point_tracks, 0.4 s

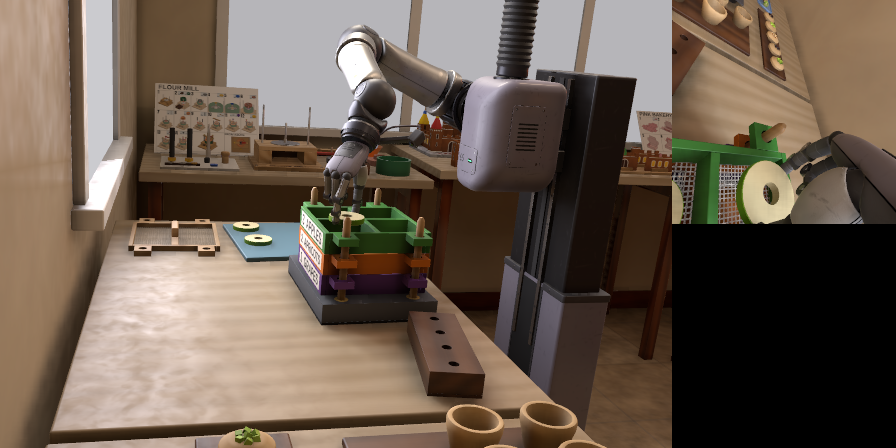R 16 -16 1121, -7 97 25, -49 19 -85, 35, tips 13 7 105, 12 71 105, 5 37 57, -8 35 50. Base. Camera 420, 7 -97 -25
0: (350.7, 138.2, 1.091)
1: (352.8, 209.8, 1.144)
2: (336.5, 215.7, 1.098)
3: (0.013, 0.007, 0.105)
4: (0.012, 0.071, 0.105)
5: (0.005, 0.037, 0.057)
6: (-0.008, 0.035, 0.050)
base: (0.000, 0.000, 0.000)

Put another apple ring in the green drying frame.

0: (349.5, 153.2, 1.098)
1: (349.6, 224.5, 1.145)
2: (337.6, 229.3, 1.111)
3: (0.014, 0.012, 0.105)
4: (0.013, 0.067, 0.105)
